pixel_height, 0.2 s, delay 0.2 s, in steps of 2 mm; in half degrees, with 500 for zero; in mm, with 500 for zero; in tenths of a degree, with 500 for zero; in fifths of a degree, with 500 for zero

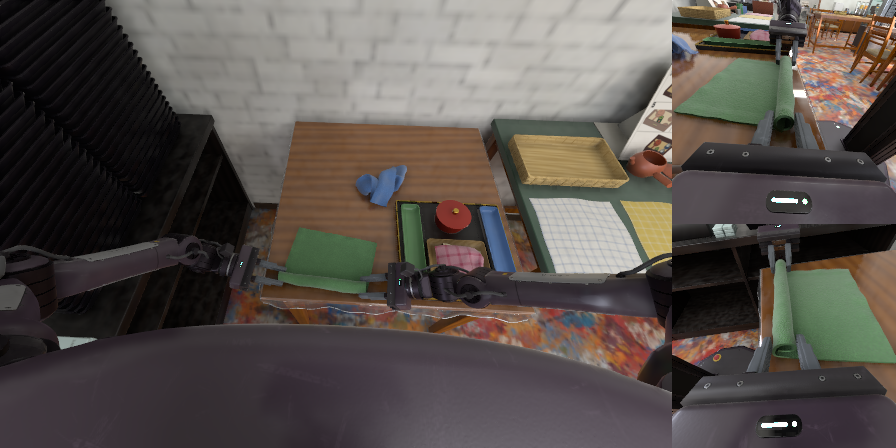R 78 711 211, -86 50 11, 13 1 99, 35. L -155 713 243, 94 31 -13, -14 0 -99, 29. Base. Head 3 60. Camera 1433, 0 87 50, 100 0 0

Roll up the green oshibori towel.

R364286361500500500494 L279275360500500500494 B500500500
